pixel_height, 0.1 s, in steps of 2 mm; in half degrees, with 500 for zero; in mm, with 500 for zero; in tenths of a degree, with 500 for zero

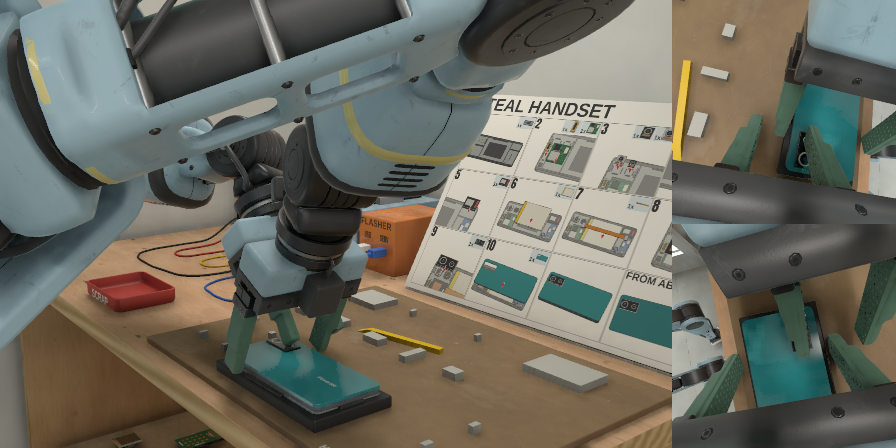R -56 283 743, -26 91 33, 80 1 60, 88. L -26 275 781, 35 81 -47, -80 -1 -60, 45. Base. Camera 1122, 0 21 98, 100 0 0

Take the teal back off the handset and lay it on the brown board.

R279346420 L310333420501500500500 B500500500
